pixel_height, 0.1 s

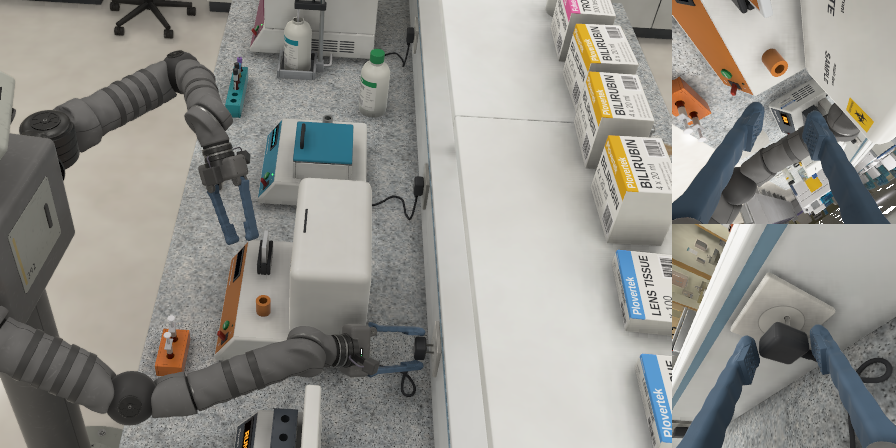R 226 1356 1059, 90 31 31, -2 73 -68, 52. L -140 1227 1244, 30 74 -60, 77 -56 -32, 40. Camera 1478, 3 69 72, 100 -5 0

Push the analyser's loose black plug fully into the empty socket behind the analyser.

R417348122500500500490 L240234251
